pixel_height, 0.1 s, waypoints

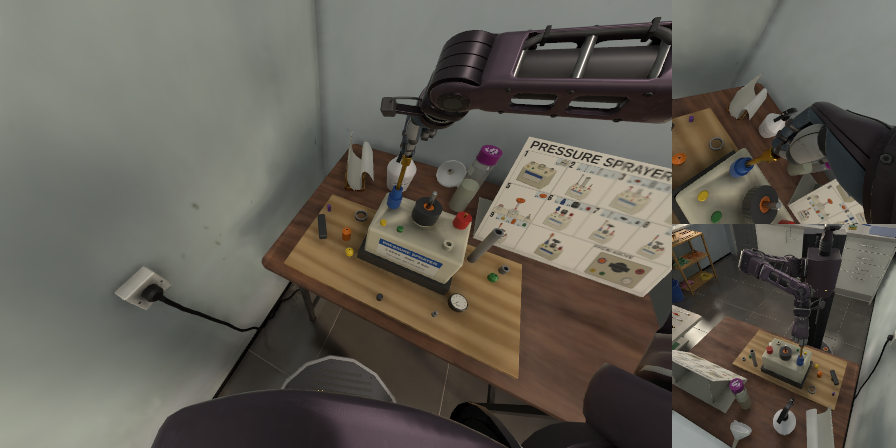R 146 285 396, 0 100 1, 13 -1 99, 0, tips 14 38 103, 20 42 105, 5 38 101, -9 34 51, -18 34 46. Base. Camera 602, 0 80 60, 100 0 0

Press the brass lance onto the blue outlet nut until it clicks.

R407148320499499500500t499498500i500504501m501507504r500500501l500500500 B500500500
